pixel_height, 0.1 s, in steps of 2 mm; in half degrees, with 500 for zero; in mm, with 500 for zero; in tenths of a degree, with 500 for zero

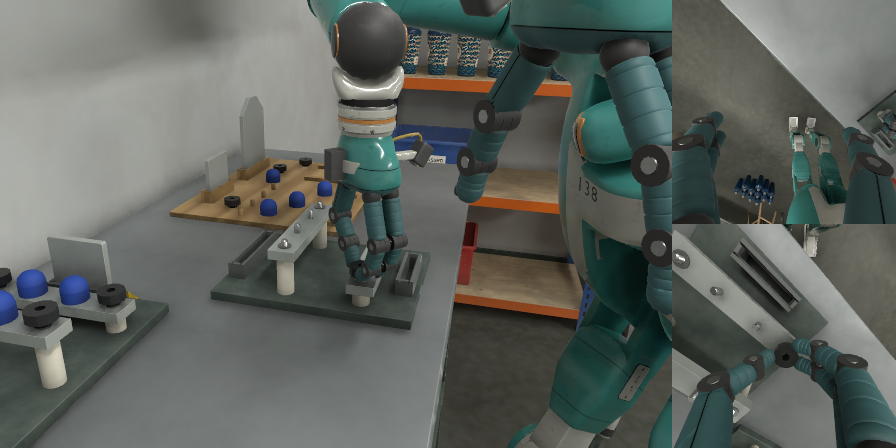R 33 265 564, 0 100 1, 52 1 -85, 18, tips 0 -18 145, 12 17 146, -12 18 146. L 121 104 280, 0 100 0, -42 0 91, 126, tips 0 75 145, 12 -74 147, -12 -74 147. Base. Camera 1180, 1 36 93, 100 -2 0

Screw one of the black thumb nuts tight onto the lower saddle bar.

R361260458500558501485t500514495i500489497m500488496 L556217538 B500500500
